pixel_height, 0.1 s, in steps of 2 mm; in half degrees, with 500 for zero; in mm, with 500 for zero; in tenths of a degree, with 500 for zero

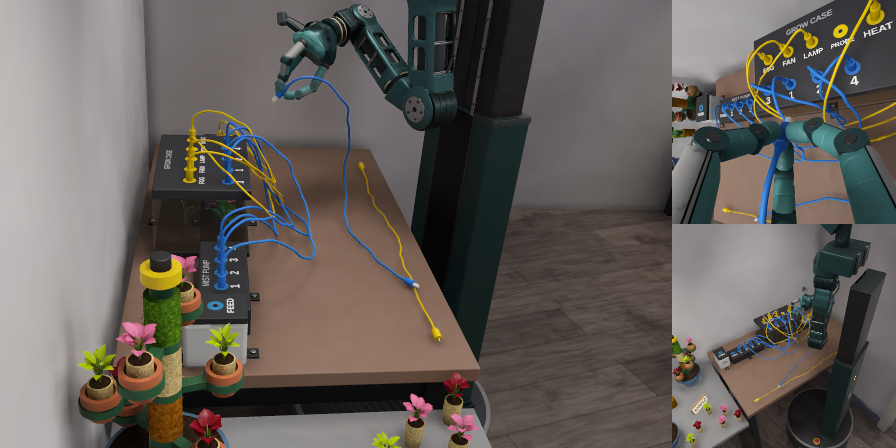R -72 445 1471, -52 71 -47, 37 69 63, 8, tips 0 -12 150, 9 5 150, -11 7 151. Base. Camera 1529, 4 45 89, 100 -8 0

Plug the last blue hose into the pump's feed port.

R279097541497492490514t500524484i471483475m532482473 B500500500
